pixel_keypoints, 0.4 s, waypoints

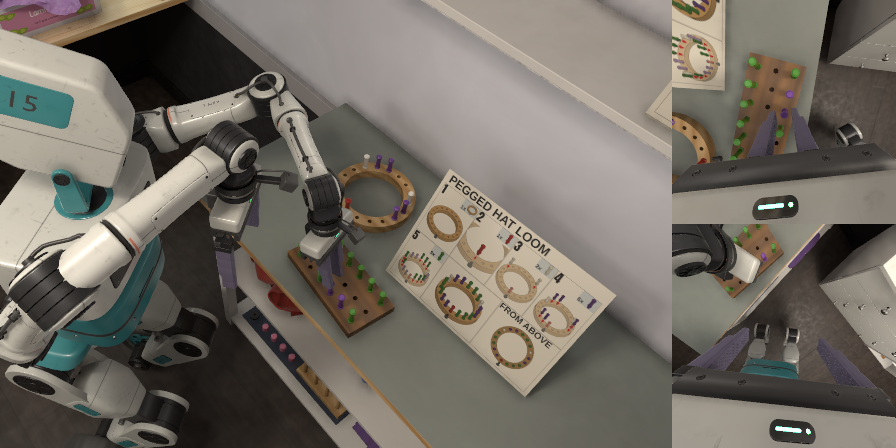R -170 46 1040, -8 61 79, -19 77 -61, 128. L -8 117 1284, 7 68 73, -54 64 -54, 27. Base. Camera 1178, 8 -61 -79

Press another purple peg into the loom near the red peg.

R401474500 L491532513490595512501573512 B500500500
